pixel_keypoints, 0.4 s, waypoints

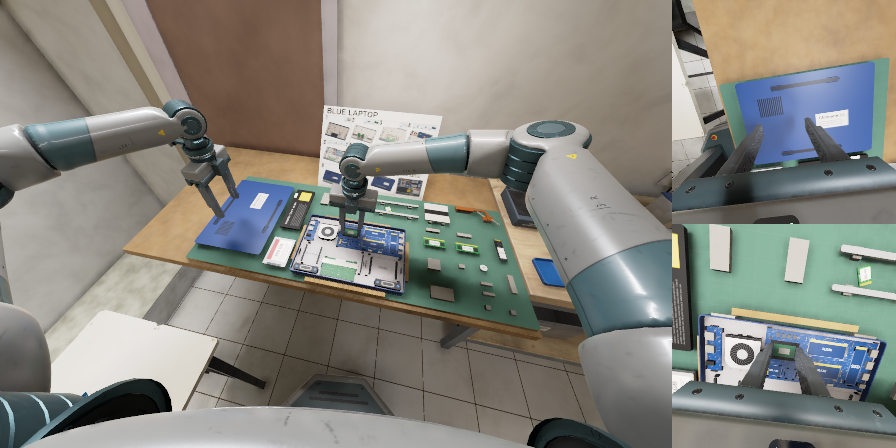R 49 21 731, 0 65 76, 98 16 -14, 42. L -338 -63 697, 0 66 75, 22 -74 64, 76. Base. Camera 605, 0 -66 -76

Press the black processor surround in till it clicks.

R519458468506498472528503470 L376420506399453505383484505 B500500500
